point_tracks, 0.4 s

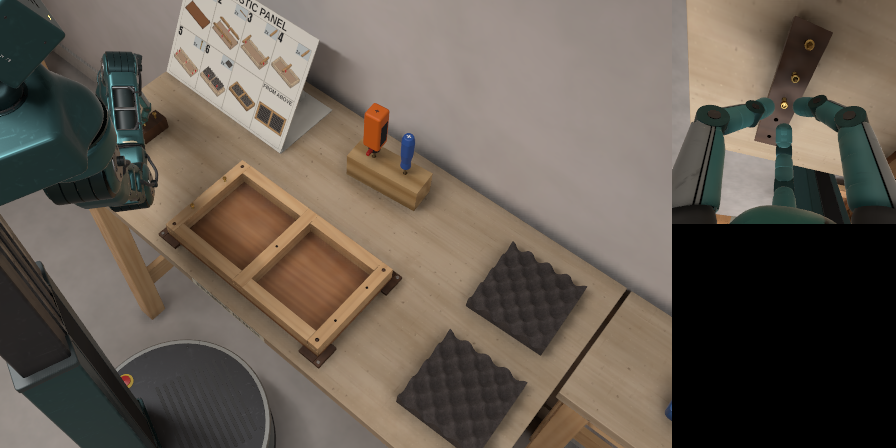R -492 -245 1680, 0 54 84, 63 65 -42, 23, tips 0 -20 152, 17 10 153, -18 10 152. Base. Camera 1351, 0 -55 -84
0: (115.7, 85.1, 1.579)
1: (124.4, 115.2, 1.689)
2: (133.6, 126.0, 1.671)
3: (0.000, -0.020, 0.152)
4: (0.017, 0.010, 0.153)
5: (-0.018, 0.010, 0.152)
base: (0.000, 0.000, 0.000)

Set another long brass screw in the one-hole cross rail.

0: (118.5, 93.0, 1.600)
1: (126.9, 122.3, 1.710)
2: (136.0, 133.0, 1.691)
4: (0.017, 0.009, 0.153)
5: (-0.018, 0.011, 0.152)
